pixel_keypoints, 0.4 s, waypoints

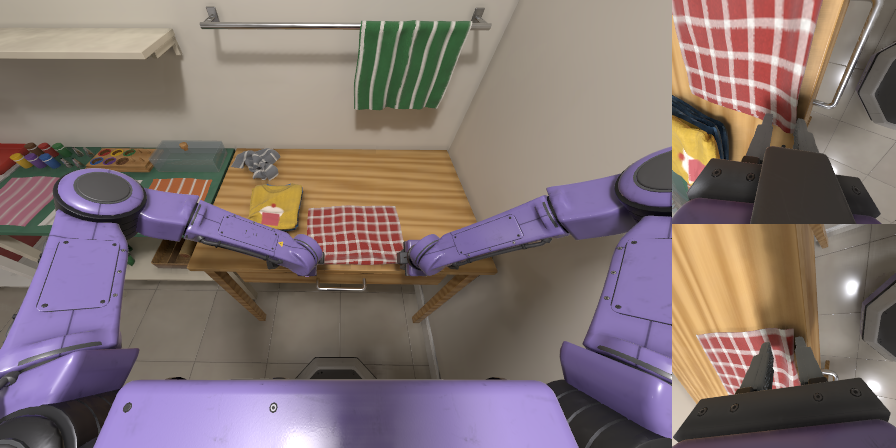R 216 113 728, 0 21 98, 0 98 -21, 33. L -77 114 729, 0 21 98, 0 98 -21, 32. Base. Head 0 54. Camera 1491, 0 -58 -81

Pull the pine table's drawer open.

R591528418574527434576558420 L464528418469558420471527433 B500500500 E501500
